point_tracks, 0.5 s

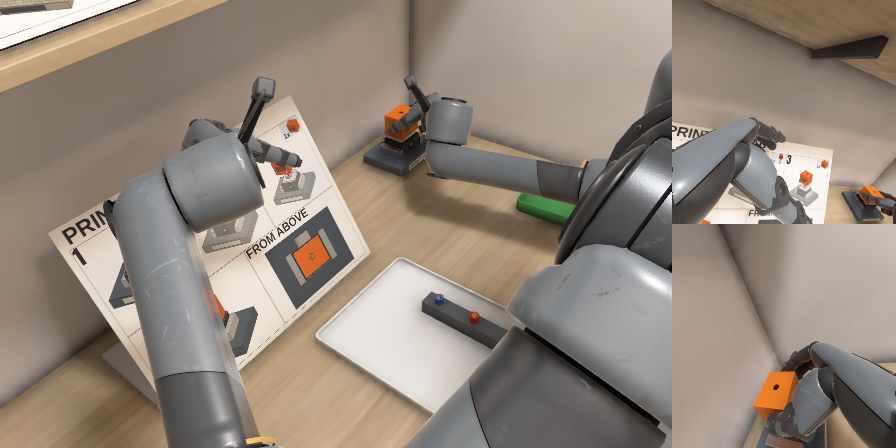R 139 -213 1195, -58 15 80, 65 -51 56, 50, tips 16 14 124, 27 79 124, 6 80 124, -13 40 61. L -106 -95 729, 43 -5 90, 86 30 -40, 96, tips 17 13 122, 29 -106 123, 6 -107 125, -18 -107 121. Base. Camera 684, -7 -78 -63
0: (445.8, 100.3, 1.099)
1: (392.9, 126.2, 1.175)
2: (412.6, 112.1, 1.215)
3: (0.016, 0.014, 0.124)
4: (0.027, 0.079, 0.124)
5: (0.006, 0.080, 0.124)
6: (-0.013, 0.040, 0.061)
10: (187.0, 139.3, 0.621)
11: (289.1, 159.1, 0.706)
12: (214.4, 135.7, 0.752)
13: (0.017, 0.013, 0.122)
14: (0.029, -0.106, 0.123)
15: (0.006, -0.107, 0.125)
16: (-0.018, -0.107, 0.121)
base: (0.000, 0.000, 0.000)

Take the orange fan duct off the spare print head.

0: (447.2, 76.2, 1.068)
1: (395.1, 103.0, 1.148)
2: (411.0, 92.1, 1.179)
3: (0.021, 0.051, 0.114)
4: (0.025, 0.059, 0.120)
5: (0.006, 0.060, 0.119)
6: (-0.013, 0.042, 0.056)
10: (187.2, 139.3, 0.621)
11: (289.4, 159.2, 0.705)
12: (214.5, 135.8, 0.752)
